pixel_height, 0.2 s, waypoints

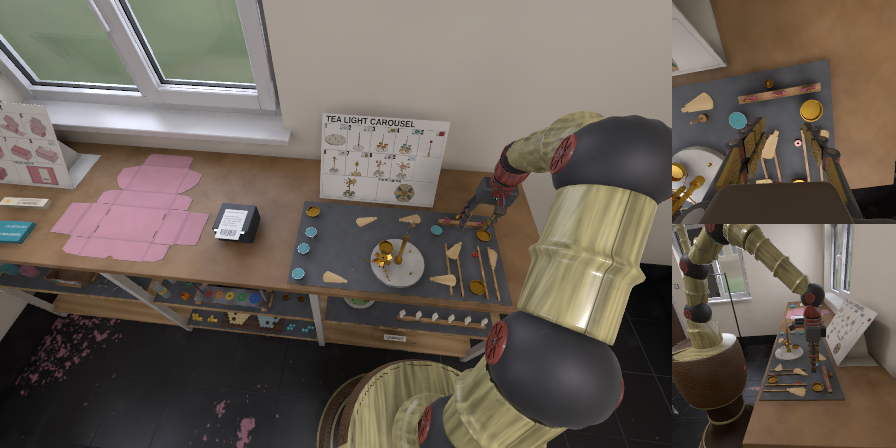R 440 768 536, -1 100 0, 97 1 -23, 61. Base. Camera 865, 0 82 57, 100 0 0

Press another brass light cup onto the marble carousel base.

R485224081501505499500 B500500500
